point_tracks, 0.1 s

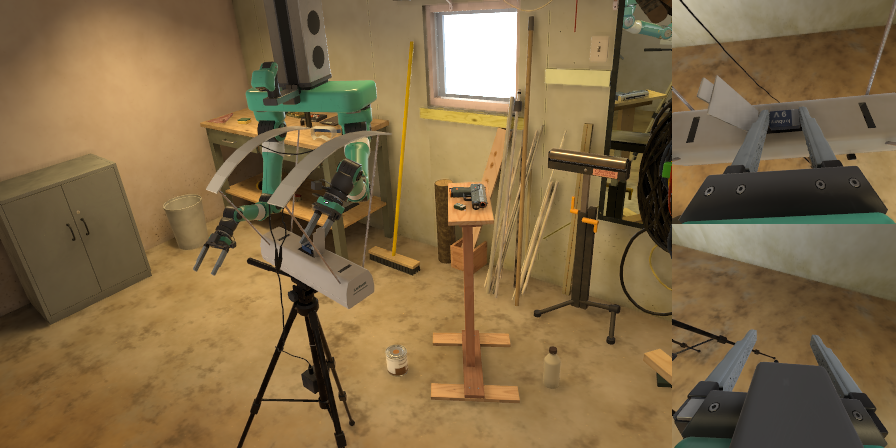R -483 169 1935, -35 85 -40, -86 -12 50, 80. L -77 57 1520, -48 87 -9, -66 -29 70, 44. Base. Camera 1878, -13 -89 -43
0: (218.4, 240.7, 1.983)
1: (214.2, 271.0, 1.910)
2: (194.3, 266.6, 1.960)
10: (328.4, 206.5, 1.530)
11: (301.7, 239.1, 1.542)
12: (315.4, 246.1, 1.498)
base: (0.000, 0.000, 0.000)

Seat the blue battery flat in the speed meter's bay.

10: (328.6, 210.5, 1.537)
11: (302.7, 243.3, 1.546)
12: (315.0, 249.6, 1.506)
